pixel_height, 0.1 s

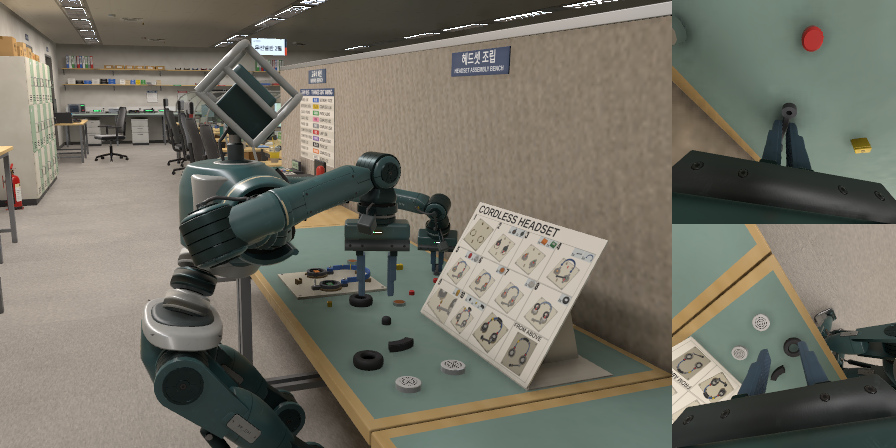R 72 335 1042, 0 100 0, -100 0 4, 39. L 301 500 1761, 8 93 36, -98 0 20, 7. Base. Camera 517, 0 21 98, 100 0 0

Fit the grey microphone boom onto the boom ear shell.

L436263027500500500493 B500500500
